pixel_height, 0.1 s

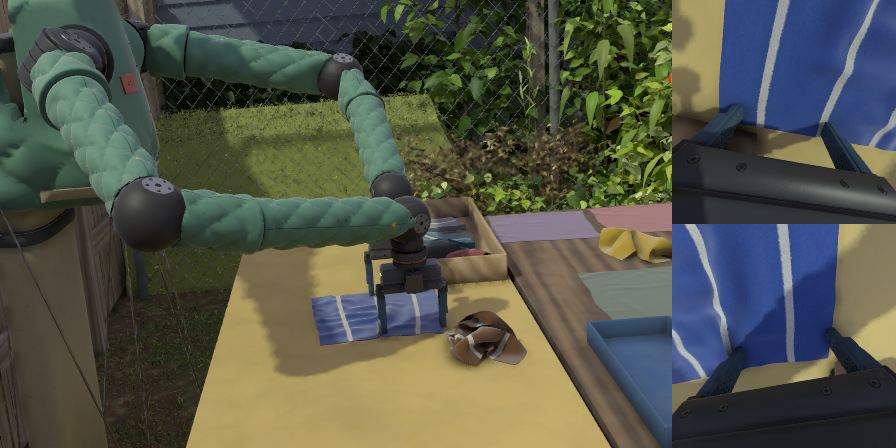R 98 665 1631, 0 100 0, 100 0 9, 103. L 81 665 1840, 0 100 0, -100 0 -5, 101. Base. Camera 679, -2 27 96, 100 8 0

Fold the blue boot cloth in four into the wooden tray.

R412323012500500500501 L396287012500500500501 B500500500
